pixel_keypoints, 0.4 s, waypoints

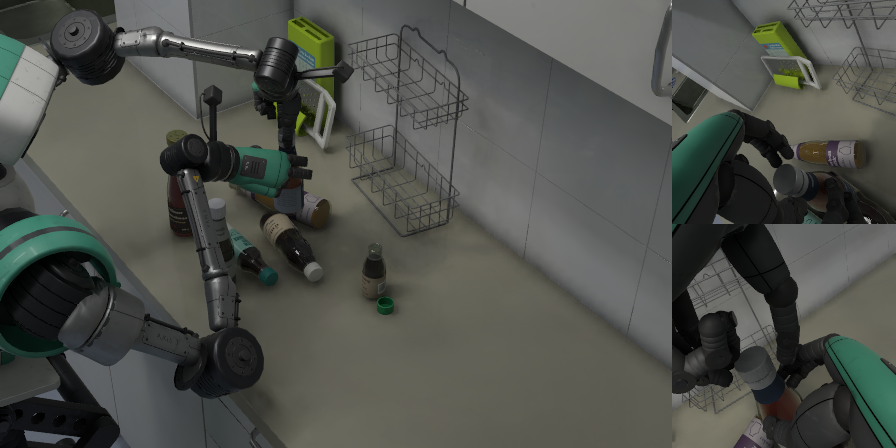R -89 -101 1907, 24 0 97, 95 20 -23, 35, tips 16 26 124, 24 74 125, 6 77 125, -10 43 56, -22 42 51. L -81 -153 1874, -1 78 63, 5 63 -77, 39, tips 15 -20 125, 23 -74 125, 6 -74 125, -10 -40 66, -21 -39 60. Camera 1287, 1 -79 -61

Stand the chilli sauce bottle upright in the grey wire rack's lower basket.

R427405500436406499458412500t505541481i498478494m499480494r500499500l501500501 L450271501451370507451356494t500489499i500510500m500510500r500500500l500500500
